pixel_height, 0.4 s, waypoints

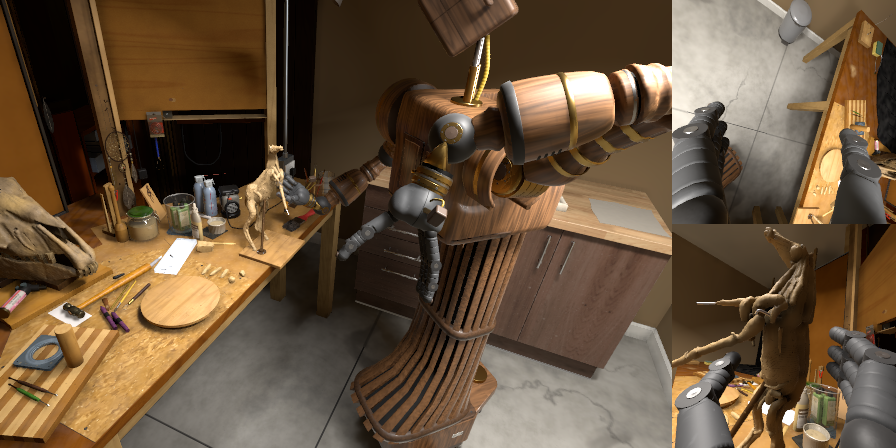R -174 620 1320, -73 -54 -43, -37 -21 90, 102, tips 0 -61 145, 23 59 146, 0 59 146, -23 59 146. L 110 385 522, -37 87 -33, -93 -35 12, 126, tips 0 76 145, 23 -74 147, 0 -74 147, -23 -74 147. Camera 844, 4 50 86, 100 -7 0

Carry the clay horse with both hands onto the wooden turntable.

R274184225499500500501t500500500i500500500m500500500r500500500 L385271456502499499500t500496500i500504500m500504500r500504500
